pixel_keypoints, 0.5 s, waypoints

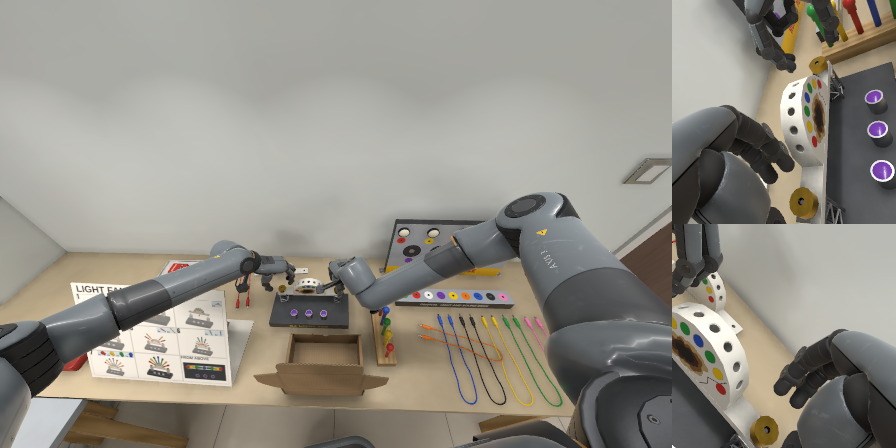R 4 201 741, -1 75 66, -24 -64 73, 48, tips 17 14 124, 26 79 124, 6 79 125, -13 41 66. L -187 199 749, -1 74 67, -85 34 -39, 48, tips 17 -14 124, 26 -79 125, 6 -79 124, -13 -40 67. Base. Camera 782, 0 -74 -67

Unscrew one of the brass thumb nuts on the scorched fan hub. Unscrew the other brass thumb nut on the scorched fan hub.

R500555501494602501506576502t500500500i500500501m500500500r500500500 L437552499434583525455591471t499500500i500500500m500499500r500499500 B500500500
